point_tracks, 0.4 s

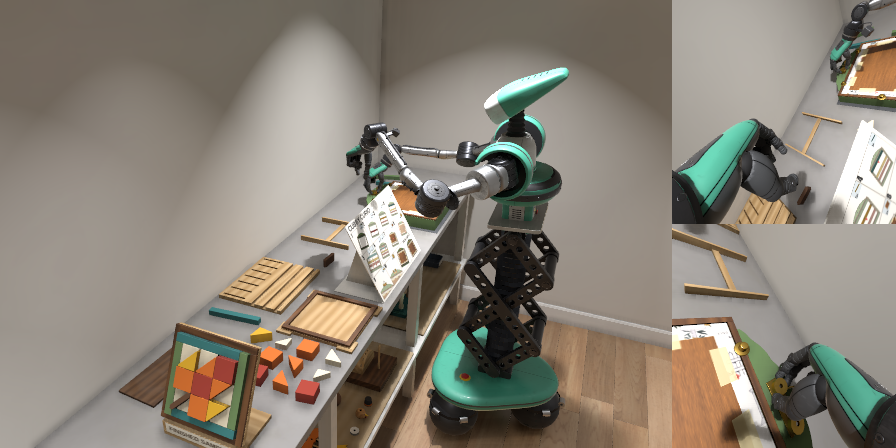R 183 -158 2669, 0 90 43, -98 8 -16, 17, tips 15 30 124, 24 63 126, 6 62 124, -10 40 64, -21 39 58. L 96 -188 2096, 0 90 43, 52 37 -77, 20, tips 15 -22 124, 15 -71 125, 6 -43 74, -10 -41 66, -21 -39 60. Base. Camera 1089, 0 -90 -43
0: (374.0, 166.1, 2.617)
1: (377.2, 189.6, 2.672)
2: (369.6, 190.2, 2.666)
3: (0.015, 0.030, 0.124)
4: (0.024, 0.063, 0.126)
5: (0.006, 0.062, 0.124)
6: (-0.010, 0.040, 0.064)
7: (-0.021, 0.039, 0.058)
10: (361.1, 142.0, 2.044)
11: (363.5, 174.5, 2.080)
12: (357.7, 171.3, 2.111)
13: (0.015, -0.022, 0.124)
14: (0.015, -0.071, 0.125)
15: (0.006, -0.043, 0.074)
16: (-0.010, -0.041, 0.066)
17: (-0.021, -0.039, 0.060)
base: (0.000, 0.000, 0.000)

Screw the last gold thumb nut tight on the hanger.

0: (374.2, 166.3, 2.617)
1: (375.5, 190.6, 2.663)
2: (371.6, 189.6, 2.674)
3: (0.017, 0.042, 0.121)
4: (0.023, 0.056, 0.124)
5: (0.005, 0.058, 0.123)
6: (-0.010, 0.040, 0.059)
7: (-0.020, 0.039, 0.055)
10: (361.1, 142.0, 2.044)
11: (363.6, 174.5, 2.080)
12: (357.7, 171.3, 2.111)
13: (0.015, -0.023, 0.124)
14: (0.015, -0.072, 0.125)
15: (0.006, -0.044, 0.074)
16: (-0.010, -0.041, 0.065)
